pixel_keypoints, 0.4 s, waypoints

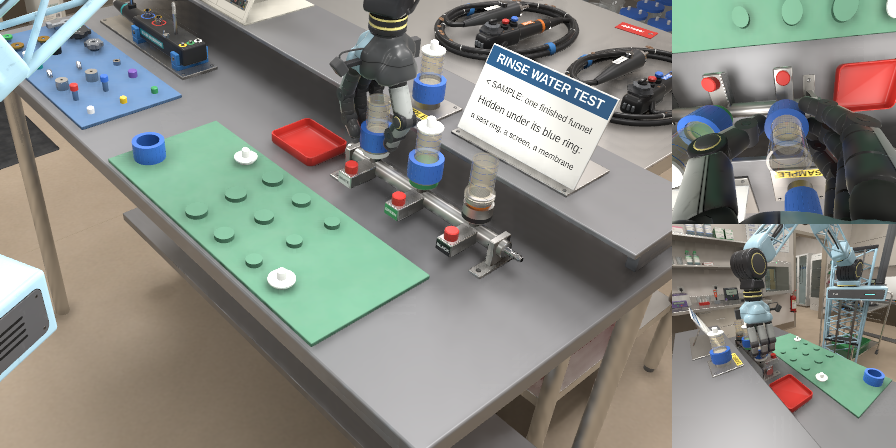R 72 -159 1315, -4 80 60, -54 -53 66, 50, tips 0 -35 176, 30 27 177, 0 39 179, -30 27 176. Camera 1626, 4 -80 -60

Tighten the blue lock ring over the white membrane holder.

R545260501537370501543346499t500513497i500500500m500486498r500500500
